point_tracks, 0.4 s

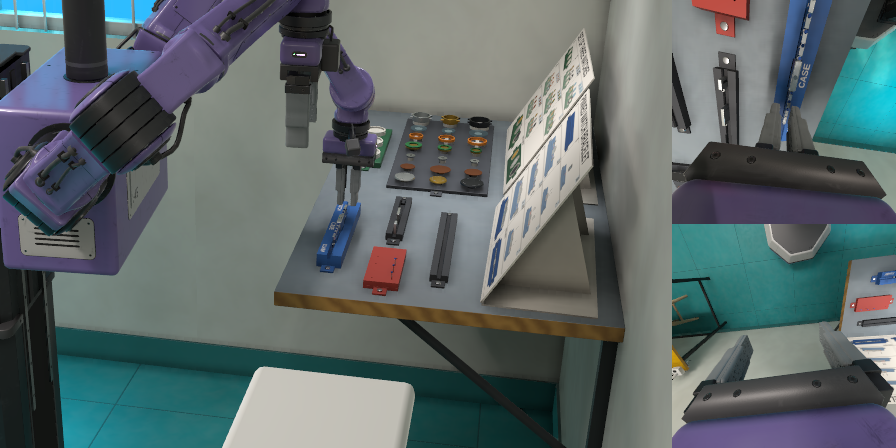R -45 -130 1470, -4 91 40, 8 -40 91, 94. L 22 -50 2104, -4 91 40, -99 -10 13, 14. Base. Camera 868, 3 -91 -40
0: (302.9, 34.1, 1.421)
1: (295.8, 138.3, 1.418)
2: (305.4, 110.5, 1.522)
10: (349.4, 135.9, 2.056)
11: (337.7, 195.4, 2.106)
12: (355.7, 197.1, 2.102)
base: (0.000, 0.000, 0.000)

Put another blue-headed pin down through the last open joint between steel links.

0: (303.3, 34.5, 1.421)
1: (296.1, 138.7, 1.417)
2: (305.8, 110.9, 1.521)
10: (373.7, 149.3, 1.976)
11: (360.9, 210.8, 2.026)
12: (379.7, 212.6, 2.022)
